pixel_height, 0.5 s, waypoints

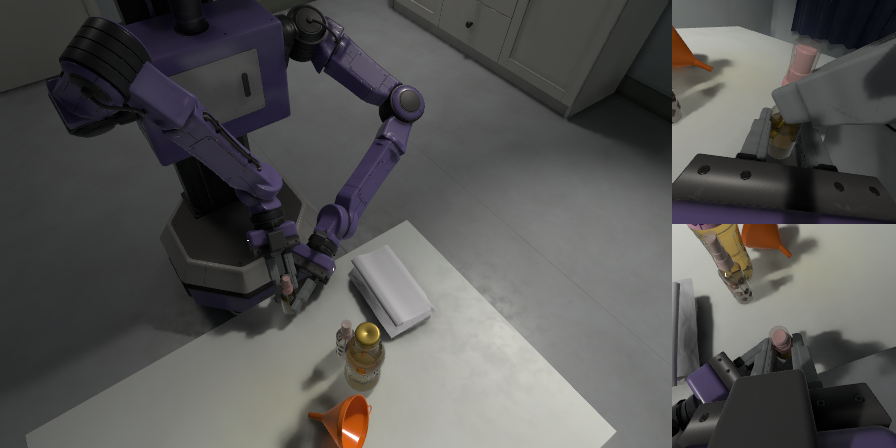R -102 759 437, 24 68 -69, -92 -7 -39, 22. L -100 809 425, -50 24 -83, -86 0 52, 32. Camera 845, 0 79 62, 100 0 0

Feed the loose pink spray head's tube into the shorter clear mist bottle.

R285285080510500495478 L287300036500500500490
